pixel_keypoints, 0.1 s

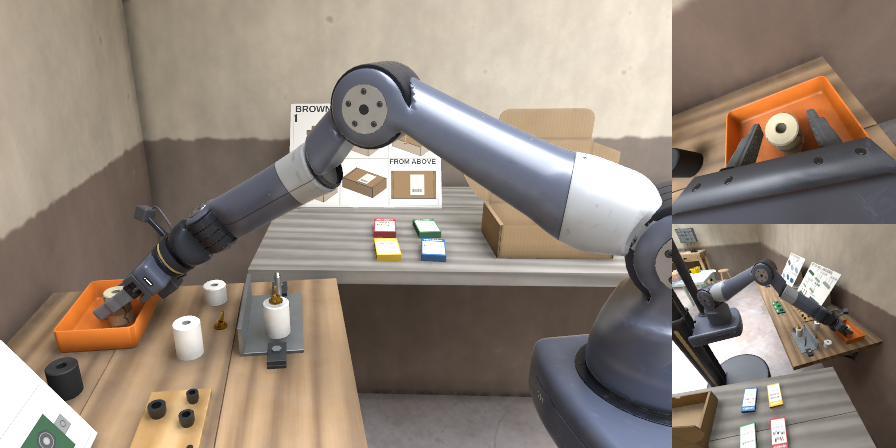R -371 127 843, -81 56 20, 0 -34 94, 65. Base. Camera 1253, -1 -94 -35

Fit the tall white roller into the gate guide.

R334540493 B500500500
